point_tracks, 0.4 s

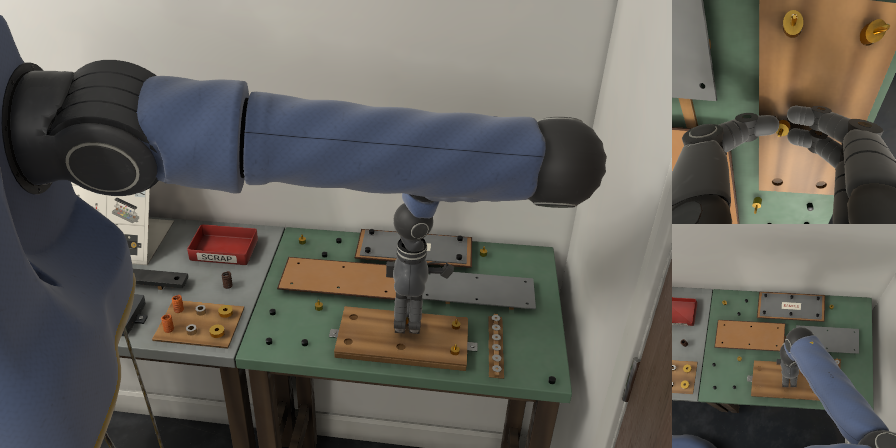R 155 208 1549, 2 81 58, -14 58 -81, 9, tips 0 -18 159, 15 13 159, -15 16 160. Base. Camera 1909, -3 -82 -57
0: (409.4, 276.7, 1.480)
1: (407.6, 315.2, 1.561)
2: (406.8, 324.5, 1.538)
3: (0.000, -0.018, 0.159)
4: (0.015, 0.013, 0.159)
5: (-0.015, 0.016, 0.160)
base: (0.000, 0.000, 0.000)

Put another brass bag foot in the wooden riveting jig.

0: (409.3, 277.0, 1.480)
1: (407.6, 315.2, 1.563)
2: (406.7, 325.2, 1.537)
3: (0.000, -0.019, 0.159)
4: (0.015, 0.015, 0.159)
5: (-0.015, 0.017, 0.160)
